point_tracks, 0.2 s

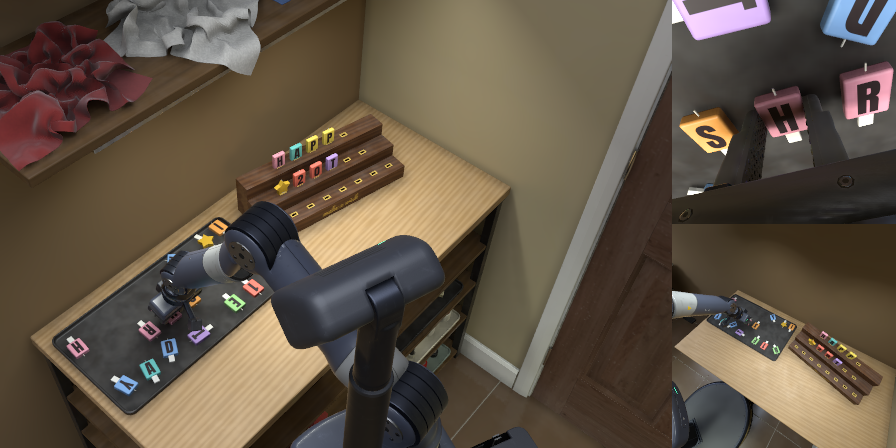R -365 197 1741, -28 45 85, -66 56 -51, 31. Base. Camera 1461, 4 -67 -74
0: (176.1, 291.5, 1.639)
1: (179.1, 304.8, 1.754)
2: (161.4, 319.0, 1.728)
base: (0.000, 0.000, 0.000)

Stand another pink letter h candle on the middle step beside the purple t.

0: (176.0, 287.0, 1.630)
1: (178.2, 301.3, 1.744)
2: (161.5, 314.3, 1.719)
